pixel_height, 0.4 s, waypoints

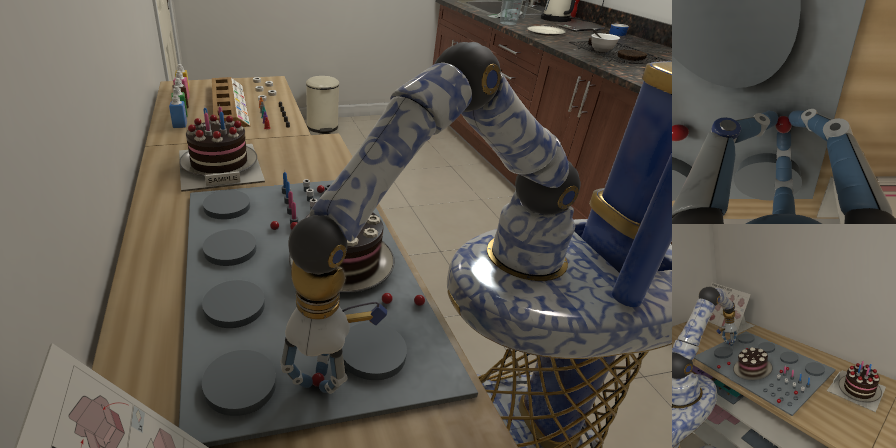R -16 615 506, 0 100 0, -29 0 -96, 16, tips 0 -17 146, 14 7 147, -13 8 146. Base. Camera 645, 1 55 84, 100 -2 0

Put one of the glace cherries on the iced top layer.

R319358058500500500485t500506497i492496496m507496496 B500500500
